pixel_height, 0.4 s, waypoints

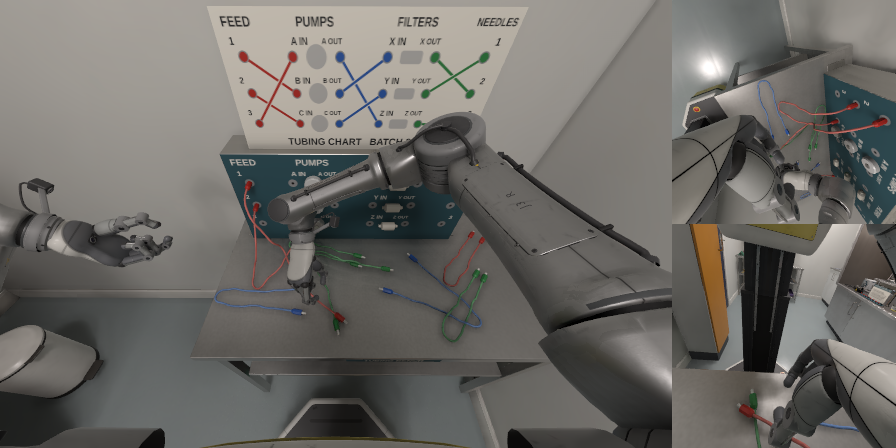R -41 561 289, 37 93 -10, -37 5 -93, 17, tips 16 28 122, 17 74 123, 7 47 80, -11 43 71. L -356 347 311, 95 0 30, 0 -100 0, 17, tips 16 -28 122, 17 -74 123, 7 -47 80, -11 -44 71. Base. Head 0 46. Camera 687, 0 72 69, 100 0 0

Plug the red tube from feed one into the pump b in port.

R328301054491521495501t500499500i500500500m499500500r500501499 L163231339500500500501t500500500i500500500m500500500r500500500 B500500500
